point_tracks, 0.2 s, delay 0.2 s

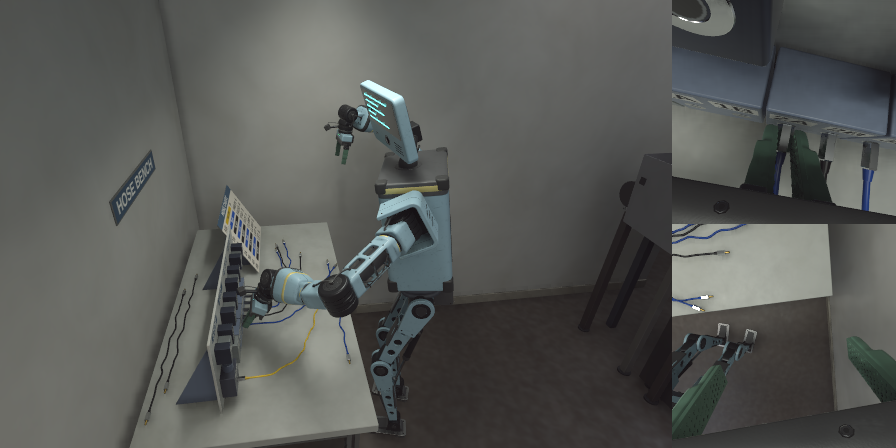R 22 -317 1920, -16 88 45, -24 -47 85, 110. L -321 354 1449, -52 78 34, -14 -47 87, 14. Base. Camera 1085, 1 -87 -49
0: (343.7, 131.7, 1.866)
1: (343.0, 161.1, 1.864)
2: (336.3, 152.0, 1.975)
10: (260.9, 297.3, 1.408)
11: (246.0, 318.3, 1.464)
12: (245.4, 324.7, 1.434)
base: (0.000, 0.000, 0.000)

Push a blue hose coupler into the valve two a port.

0: (343.8, 131.7, 1.865)
1: (343.1, 161.1, 1.864)
2: (336.3, 152.0, 1.974)
10: (261.6, 297.1, 1.408)
11: (246.7, 316.8, 1.470)
12: (246.0, 325.8, 1.428)
